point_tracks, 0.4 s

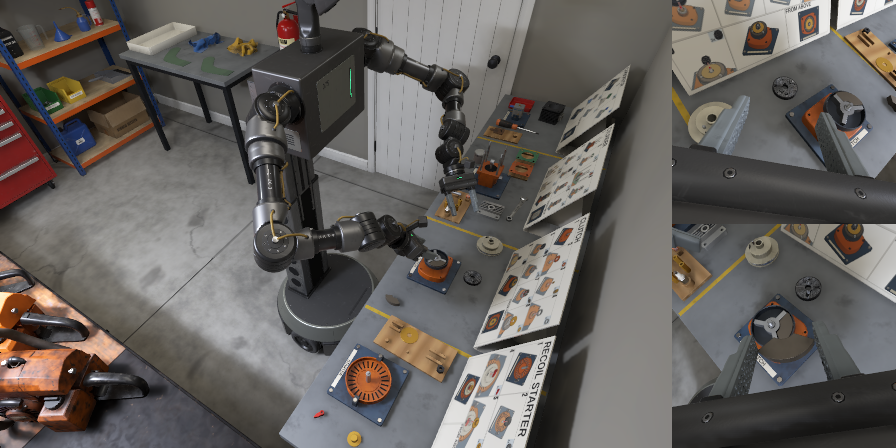R 274 74 1201, 71 26 65, 38 64 -67, 55. L 429 -46 1320, 20 96 -17, -98 19 -10, 66. Base. Camera 1100, -6 -70 -71
0: (401.6, 238.3, 1.123)
1: (419.0, 239.2, 1.227)
2: (432.3, 256.2, 1.176)
10: (454.7, 175.2, 1.340)
11: (451.6, 211.6, 1.315)
12: (476.1, 206.8, 1.324)
base: (0.000, 0.000, 0.000)

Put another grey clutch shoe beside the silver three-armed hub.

0: (404.8, 227.5, 1.148)
1: (428.4, 236.4, 1.231)
2: (433.3, 252.5, 1.185)
